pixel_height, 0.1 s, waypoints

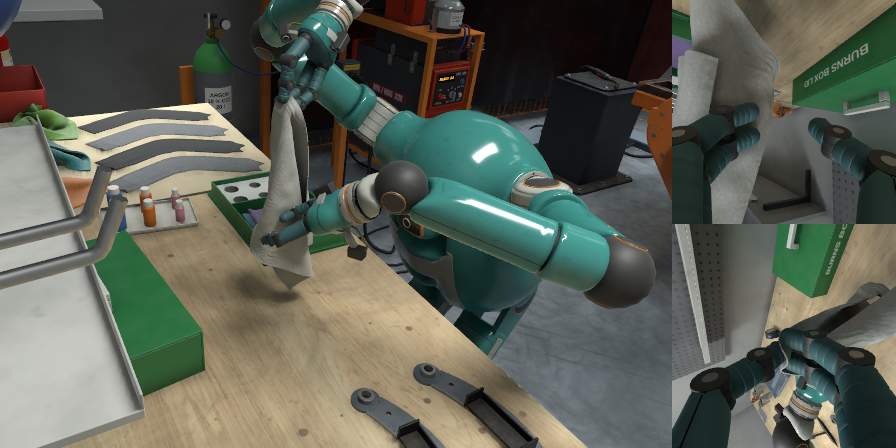R -57 276 843, -40 64 -65, 34 77 54, 0, tips 0 -4 144, 12 5 146, -12 7 146. L -53 466 760, -70 58 41, -50 0 -87, 40, tips 0 29 145, 12 -28 146, -12 -28 146. Base. Camera 654, 4 51 86, 100 -7 0

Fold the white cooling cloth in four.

R284097377499500500500t500508496i500493497m500492496 L288232193500500500505t500502500i500498500m500497500 B500500500
